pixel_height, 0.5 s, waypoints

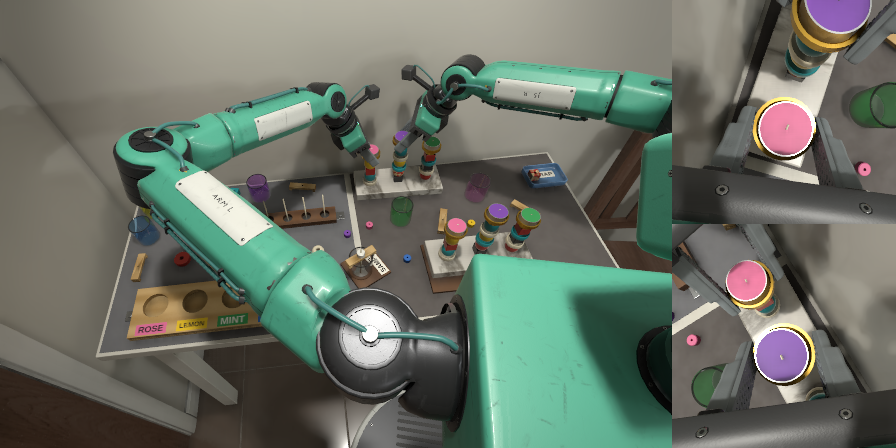R 133 622 697, -47 87 14, 28 0 96, 46. L 57 661 692, 49 86 12, 24 0 -97, 45. Base. Camera 788, -4 81 59, 100 4 0

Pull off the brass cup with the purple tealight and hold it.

R402132186499500500487 L369156117500500501488 B500500500
